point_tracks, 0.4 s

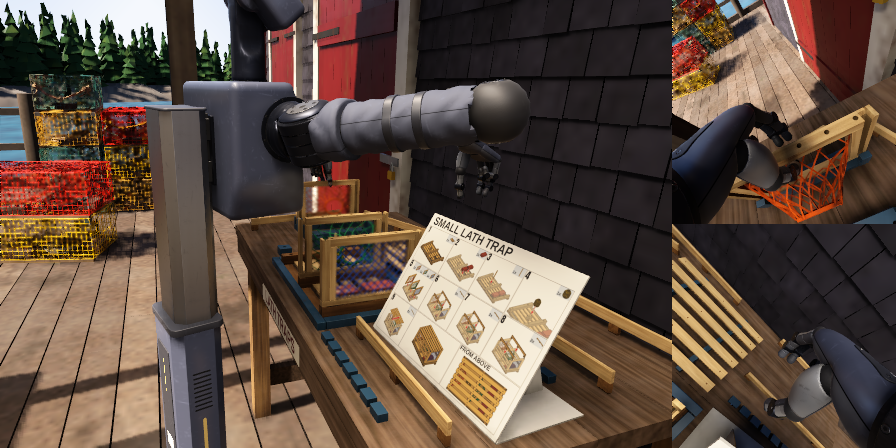R 316 -76 1154, -3 96 26, 83 -12 55, 59, tips 15 10 124, 24 84 125, 6 84 125, -10 41 66, -22 39 59. L -31 -163 1917, 21 92 34, 33 26 -91, 32, tips 15 -24 125, 24 -71 125, 6 -71 125, -10 -40 66, -21 -39 59. Base. Camera 545, 2 -96 -27
0: (476.4, 138.5, 1.123)
1: (459.2, 192.0, 1.132)
2: (482.1, 189.1, 1.176)
3: (0.015, 0.010, 0.124)
4: (0.024, 0.084, 0.125)
5: (0.006, 0.084, 0.125)
6: (-0.010, 0.041, 0.066)
7: (-0.022, 0.039, 0.059)
10: (320.2, 150.8, 1.876)
11: (329.2, 182.1, 1.893)
12: (324.9, 179.6, 1.941)
13: (0.015, -0.024, 0.125)
14: (0.024, -0.071, 0.125)
15: (0.006, -0.071, 0.125)
16: (-0.010, -0.040, 0.066)
17: (-0.021, -0.039, 0.059)
base: (0.000, 0.000, 0.000)

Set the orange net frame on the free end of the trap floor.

0: (476.4, 138.5, 1.122)
1: (459.2, 192.0, 1.132)
2: (482.3, 189.1, 1.176)
7: (-0.021, 0.039, 0.060)
10: (320.3, 151.5, 1.876)
11: (328.9, 182.5, 1.897)
12: (325.3, 180.4, 1.936)
13: (0.015, -0.029, 0.125)
14: (0.024, -0.067, 0.125)
15: (0.006, -0.066, 0.125)
16: (-0.010, -0.040, 0.065)
